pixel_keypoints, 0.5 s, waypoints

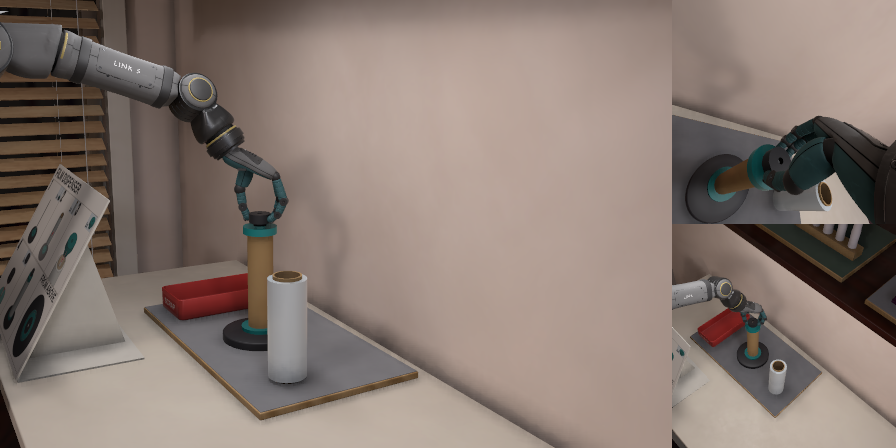R -125 -15 1220, -2 98 22, 100 4 -5, 28, tips 14 18 104, 18 59 105, 3 59 105. Base. Camera 1241, 1 -98 -22

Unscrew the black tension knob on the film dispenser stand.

R423375500417487487429481512t501519494i499486496m501494498 B500500500
